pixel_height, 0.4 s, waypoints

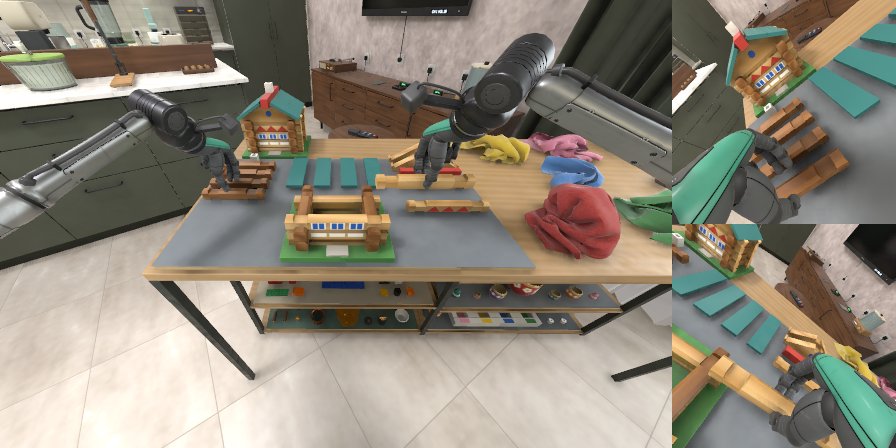R 184 243 403, 0 100 0, 1 0 100, 19, tips 15 31 124, 24 64 125, 6 65 125, -10 41 58, -22 41 52. L -275 312 498, 1 100 -1, 0 -1 -100, 32, tips 14 -23 124, 24 -71 125, 7 -70 125, -10 -40 66, -22 -39 59. Base. Head 0 29. Camera 377, 0 68 73, 100 0 0

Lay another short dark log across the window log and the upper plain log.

R375172138500500500485t501516495i499491497m499492497r500502498l500501499 L228181065t500500500i500500500m500500500r500500500l501500500 B500500500 E499500
